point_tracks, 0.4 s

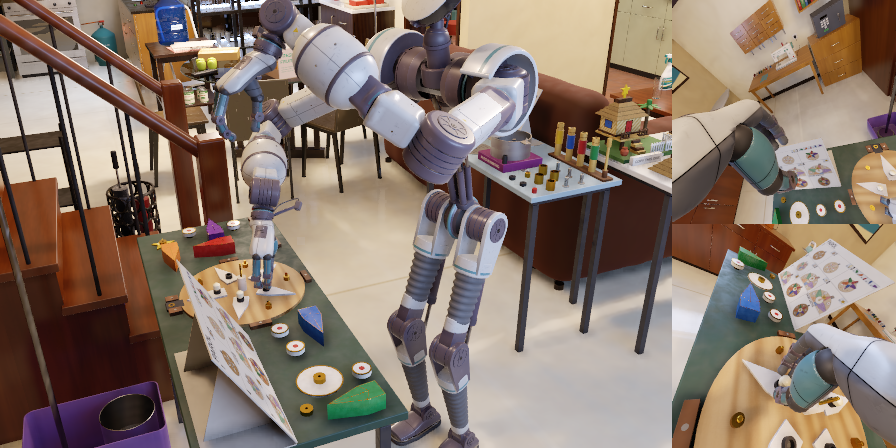R -198 158 1920, 2 90 44, -14 43 -89, 23, tips 22 37 153, 30 79 155, 5 80 155. L -212 -215 1496, 4 90 44, 77 -30 56, 50, tips 22 -23 153, 30 -93 155, 6 -93 154. Camera 1819, -3 -90 -43
0: (263.4, 241.0, 1.867)
1: (267.7, 274.4, 1.939)
2: (264.2, 281.9, 1.901)
3: (0.022, 0.037, 0.153)
4: (0.030, 0.079, 0.155)
5: (0.005, 0.080, 0.155)
10: (234.9, 73.5, 1.443)
11: (253.5, 123.5, 1.515)
12: (226.9, 130.6, 1.476)
13: (0.022, -0.023, 0.153)
14: (0.030, -0.093, 0.155)
15: (0.006, -0.093, 0.154)

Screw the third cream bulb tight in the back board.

0: (262.3, 240.5, 1.870)
1: (263.3, 274.5, 1.939)
2: (267.6, 281.2, 1.903)
3: (0.021, 0.037, 0.153)
5: (0.005, 0.081, 0.155)
10: (234.9, 73.5, 1.443)
11: (253.6, 123.5, 1.515)
12: (226.8, 130.6, 1.476)
13: (0.022, -0.022, 0.154)
14: (0.030, -0.094, 0.155)
15: (0.006, -0.093, 0.155)
